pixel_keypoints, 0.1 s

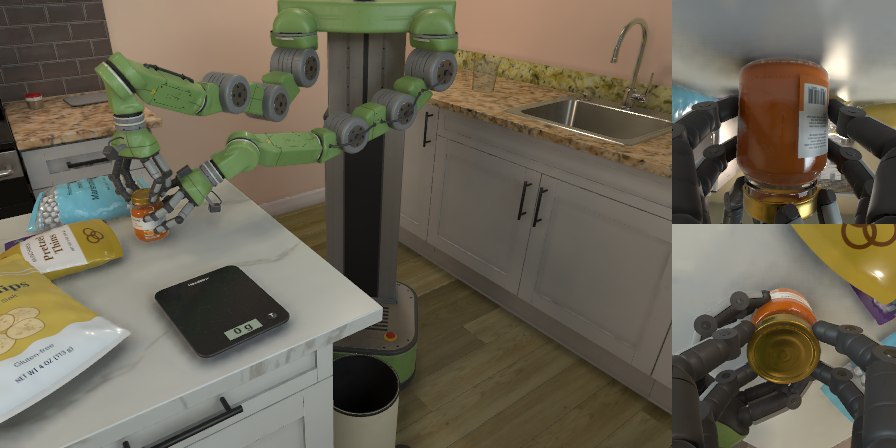R -421 -67 1110, 0 88 48, -98 -10 19, 42, tips 20 -29 146, 18 30 146, -18 29 146, -18 -30 146. L -416 -18 1137, -79 60 -14, 46 42 -78, 60, tips 19 37 146, 18 -39 146, -18 -40 146, -18 37 146. Camera 1479, 0 -88 -47

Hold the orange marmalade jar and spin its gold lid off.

R299373500320450509297453490t499528489i500460483m500461483r500540483 L361440501319496506314477496t500472492i500543485m500543485r500459486
